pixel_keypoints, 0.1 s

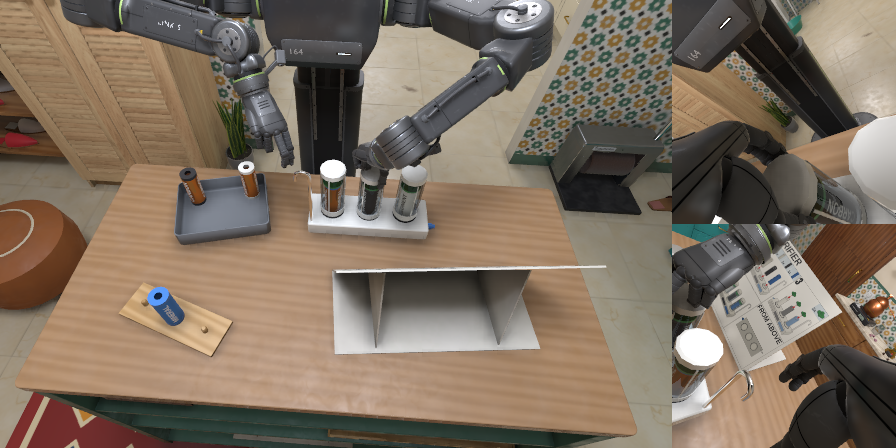R -117 -150 763, -2 59 80, 52 69 -50, 70, tips 13 -2 105, 20 80 106, 6 80 106, -8 34 55, -18 33 50. L 82 -106 836, -2 60 80, 39 74 -55, 49, tips 14 -9 105, 20 -71 105, 5 -71 105, -9 -36 47, -18 -35 42. Base. Camera 775, 2 -59 -80

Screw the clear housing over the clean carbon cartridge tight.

R434310500431367502452408498t500499500i500500500m500500500r500500500l500500500 L541362499541439505530413495t499496500i500502500m500502500r500501501l500500500 B500500500
